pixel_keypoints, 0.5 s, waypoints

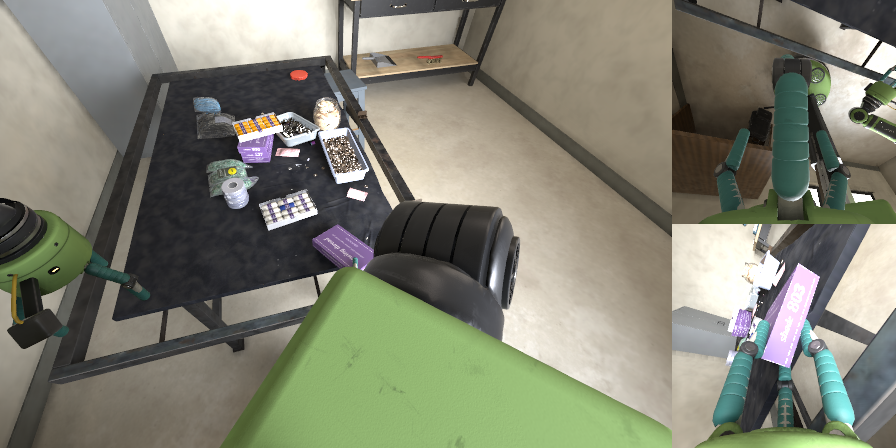R 51 122 754, 5 -67 74, 86 40 31, 38. L -332 104 393, 0 61 79, 51 -68 53, 102. Camera 709, 0 -61 -79

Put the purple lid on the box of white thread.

R522592463505535467520541471 L198541501
